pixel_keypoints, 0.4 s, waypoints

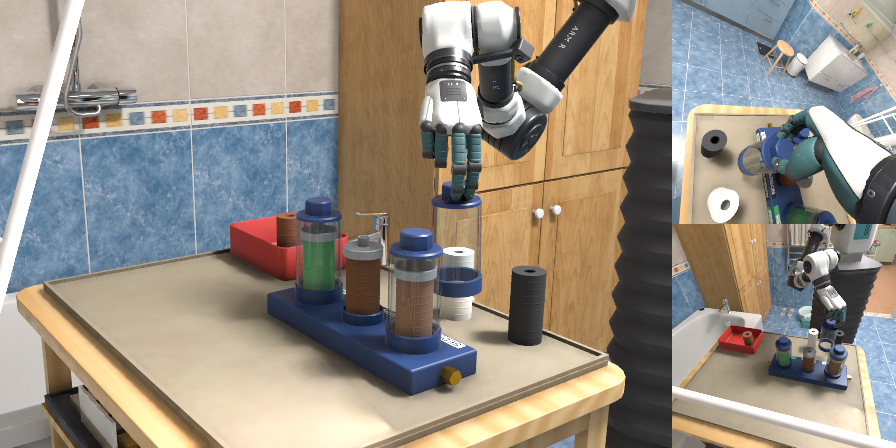R 164 -51 1049, 0 97 26, -4 26 -97, 28, tips 15 26 124, 23 67 125, 6 71 126, -10 43 56, -22 41 51. Base. Camera 1244, 0 -97 -25

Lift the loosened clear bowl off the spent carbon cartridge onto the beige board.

R628378516624506509623517523t500510497i499497499m500492497r499500500l500500500 B500500500
